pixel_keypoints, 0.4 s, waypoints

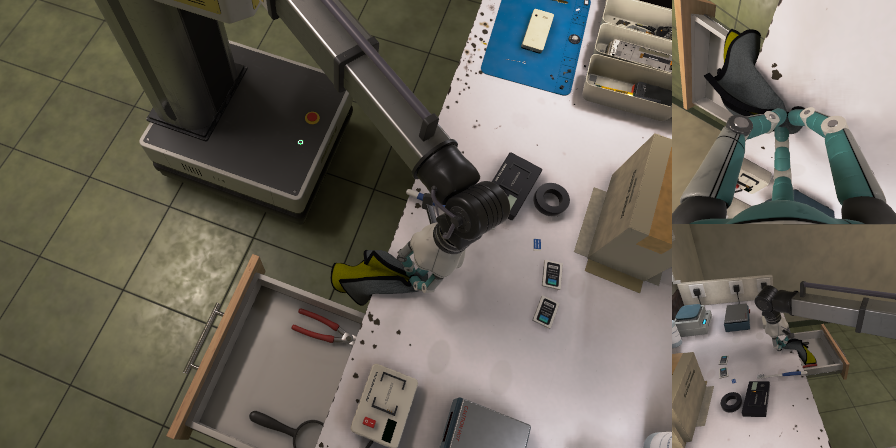R 147 91 996, -24 45 86, 91 41 4, 3, tips 0 -5 145, 7 10 145, -11 3 145. Camera 1242, 0 -38 -93

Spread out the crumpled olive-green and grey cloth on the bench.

R653572482610600484633616485t500524482i473479475m531485475
